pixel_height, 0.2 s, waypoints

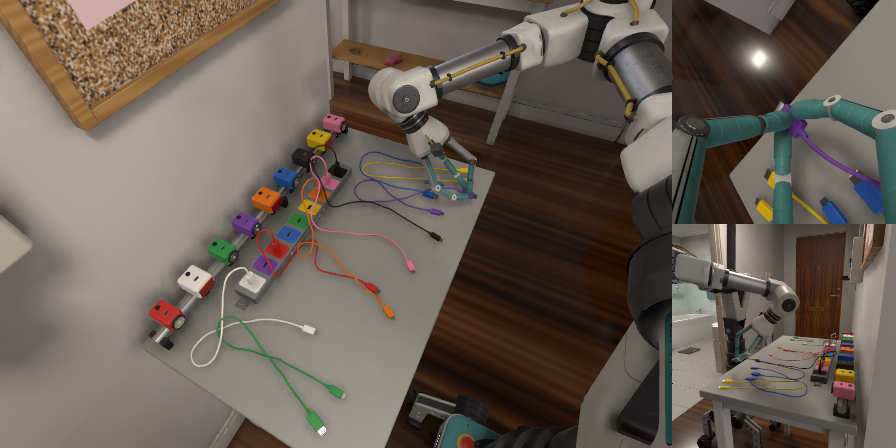R 273 618 574, 63 74 -23, -70 67 25, 6, tips 0 1 198, 13 6 199, -12 6 199. Base. Camera 681, -3 79 62, 100 4 0

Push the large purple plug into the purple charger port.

R472174117506502512494t500509496i484492494m516492494 B500500500
